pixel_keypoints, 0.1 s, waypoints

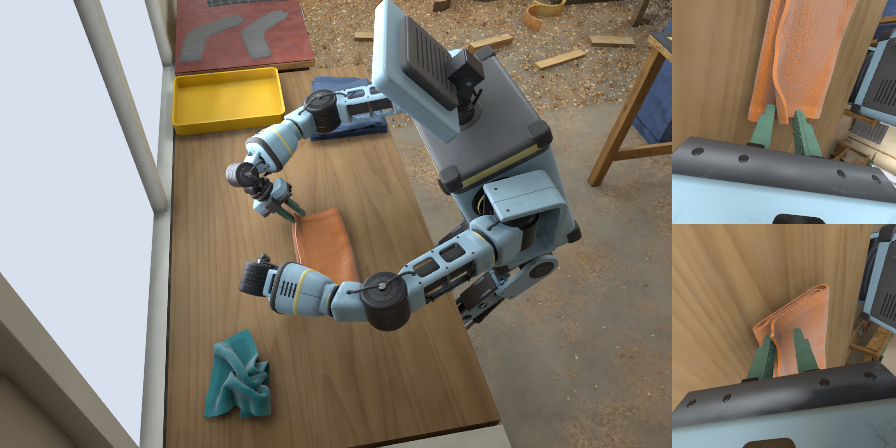R -113 -24 1564, 68 52 51, 73 -56 -40, 25. L -59 171 1392, 59 22 78, 73 -56 -39, 25. Base. Camera 1198, 0 -66 -75

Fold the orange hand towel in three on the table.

R432449498456492499469475497 L448584497486585496470603499 B500500500
